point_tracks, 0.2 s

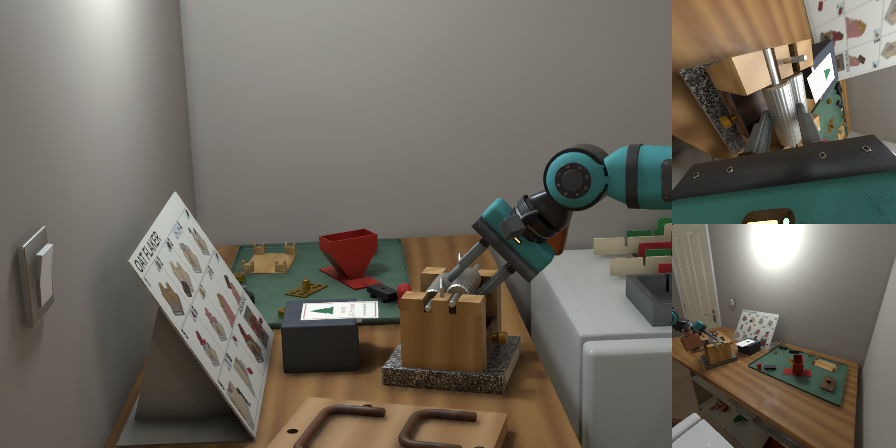R 186 86 1590, -63 67 39, -71 -70 5, 33. Base. Camera 616, -5 -97 -25
0: (524.9, 227.0, 1.543)
1: (479.3, 296.6, 1.589)
2: (452.4, 270.0, 1.592)
base: (0.000, 0.000, 0.000)

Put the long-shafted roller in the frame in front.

0: (525.6, 231.9, 1.544)
1: (474.1, 295.5, 1.591)
2: (458.6, 280.2, 1.592)
